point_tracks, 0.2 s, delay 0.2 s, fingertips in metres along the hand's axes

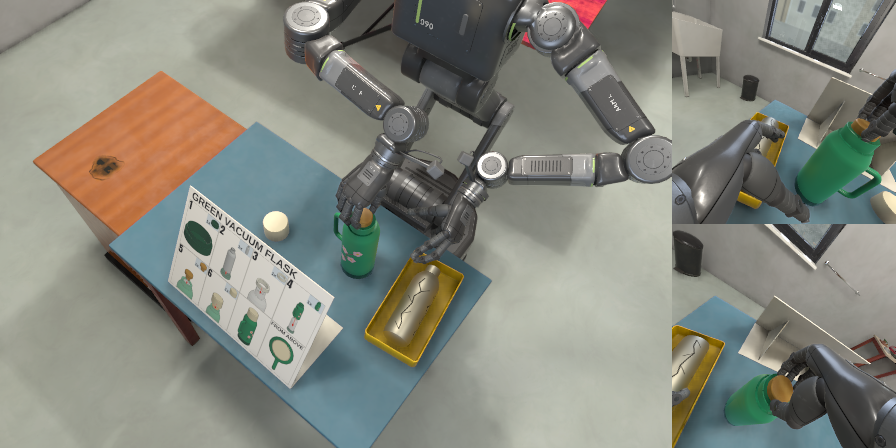R 60 -18 1126, -3 54 84, -75 55 -37, 33, tips 15 23 124, 23 71 126, 5 72 125, -13 63 122, -28 66 110. L 179 23 1203, -83 30 47, -2 -86 52, 96, tips 15 13 123, 23 -104 125, 6 -106 125, -10 -40 66, -22 -40 59. Base. Camera 1926, 2 -51 -86
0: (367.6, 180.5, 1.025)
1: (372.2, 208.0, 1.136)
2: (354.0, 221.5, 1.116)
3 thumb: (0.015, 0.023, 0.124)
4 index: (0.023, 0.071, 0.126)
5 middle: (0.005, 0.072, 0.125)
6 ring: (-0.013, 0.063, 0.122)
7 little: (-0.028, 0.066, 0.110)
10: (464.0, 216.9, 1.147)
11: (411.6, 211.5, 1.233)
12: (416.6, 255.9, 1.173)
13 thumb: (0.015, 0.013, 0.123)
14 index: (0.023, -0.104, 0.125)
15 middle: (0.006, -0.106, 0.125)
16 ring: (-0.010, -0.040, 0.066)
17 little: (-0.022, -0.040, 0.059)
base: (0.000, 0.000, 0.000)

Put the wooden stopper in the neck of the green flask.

0: (367.2, 182.1, 1.031)
1: (369.5, 210.7, 1.139)
2: (356.3, 220.5, 1.125)
3 thumb: (0.019, 0.063, 0.108)
4 index: (0.020, 0.046, 0.118)
5 middle: (0.005, 0.059, 0.121)
10: (464.2, 216.7, 1.147)
11: (411.7, 211.3, 1.233)
12: (416.7, 255.7, 1.174)
14 index: (0.024, -0.106, 0.124)
15 middle: (0.007, -0.106, 0.125)
16 ring: (-0.010, -0.040, 0.065)
17 little: (-0.021, -0.040, 0.059)
